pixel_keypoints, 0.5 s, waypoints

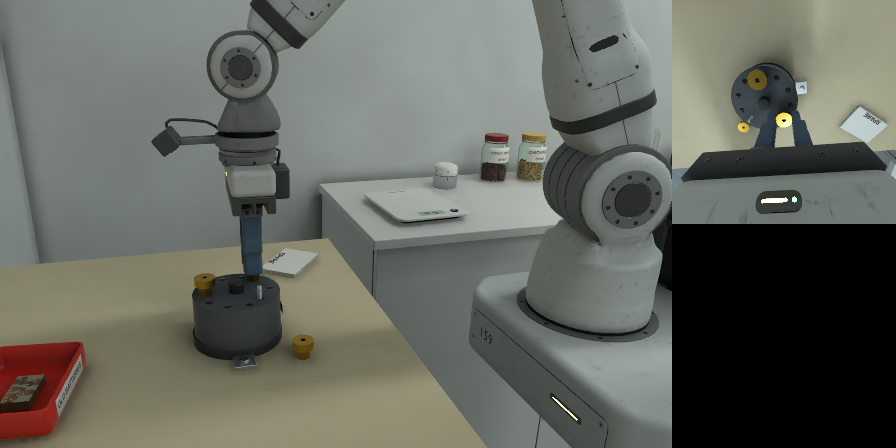R -101 42 670, -1 94 33, -24 -32 92, 21. Base. Camera 343, 1 -95 -32

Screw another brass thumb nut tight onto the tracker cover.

R414404501405556515429548485 B500500500
